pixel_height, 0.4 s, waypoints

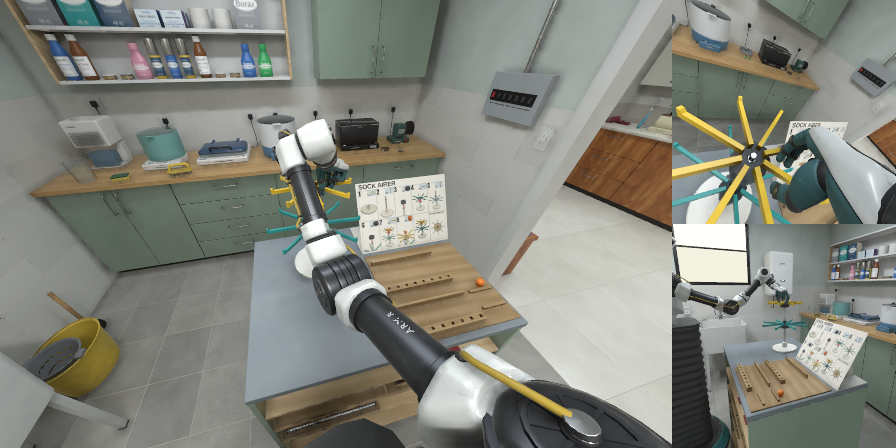R -31 332 628, -12 98 13, 44 -7 90, 27, tips 15 26 124, 24 68 125, 7 68 125, -10 42 58, -22 41 52. Base. Camera 692, 0 60 80, 100 0 0

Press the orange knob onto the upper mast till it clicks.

R330176395500504501513t500492500i500506500m500507501r500499506l501498506 B500500500
